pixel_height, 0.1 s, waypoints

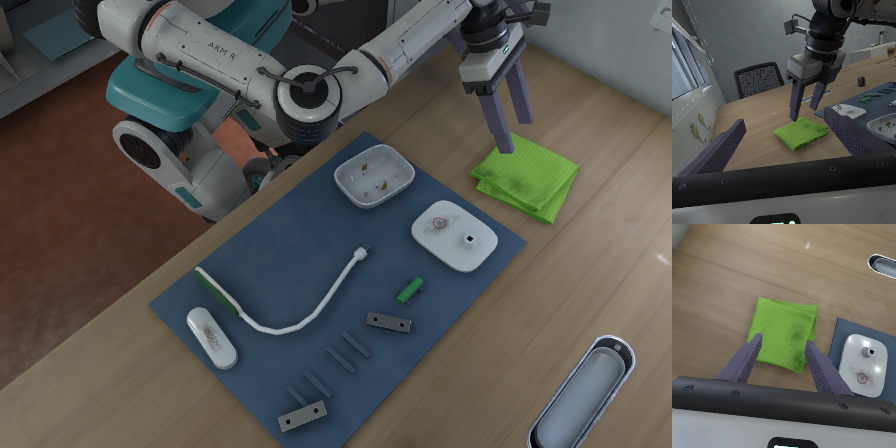R 300 708 664, 42 86 -28, -55 -1 -84, 70. L 276 645 844, 39 7 -92, -92 8 -39, 128. Base. Camera 802, 0 83 56, 100 0 0

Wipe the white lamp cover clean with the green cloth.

R514132090501500499500 L492030158 B500500500
